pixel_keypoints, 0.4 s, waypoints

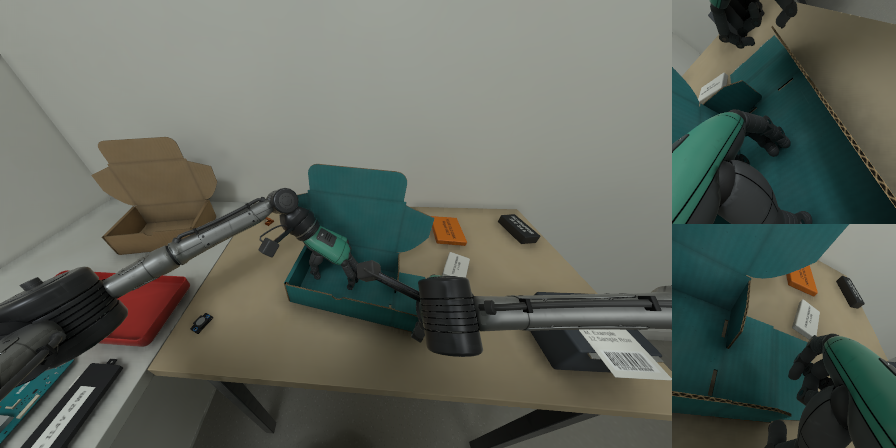R 168 175 424, 3 75 66, 58 -55 60, 28, tips 16 17 106, 16 77 107, 6 43 74, -10 40 66, -21 39 59. L -6 130 535, 3 77 63, -97 -14 22, 67, tips 15 -6 124, 24 -89 126, 7 -88 125, -10 -41 64, -21 -40 59. Base. Head 7 29. Camera 454, -2 -78 -63

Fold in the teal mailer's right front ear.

R595551607577619594584596582t500500500i500500500m500500500r500500500l500500500 L495534520478580517514591517t500500500i500500500m500499500r500500499l500500500 B500500500
